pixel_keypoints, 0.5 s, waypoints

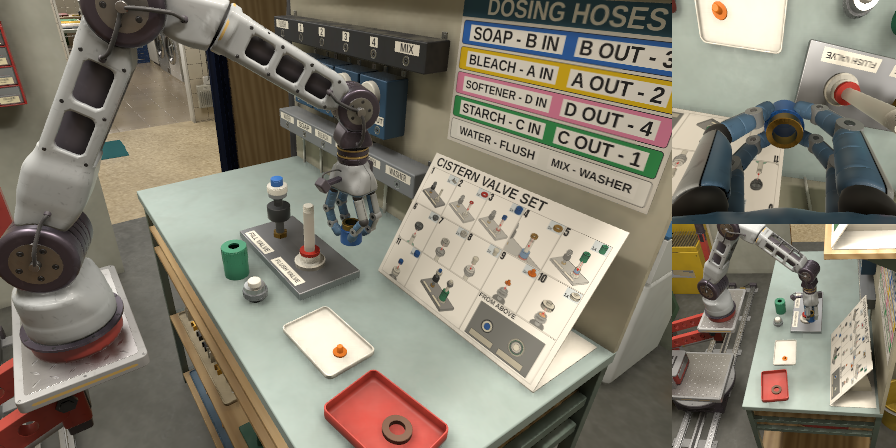R 31 11 926, 0 87 49, -72 -34 61, 20, tips 19 -17 146, 18 19 146, -18 18 146, -18 -18 146. Camera 621, 0 -87 -49

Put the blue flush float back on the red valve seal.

R474364539482446550470446523t499516493i500477490m500477490r500523490
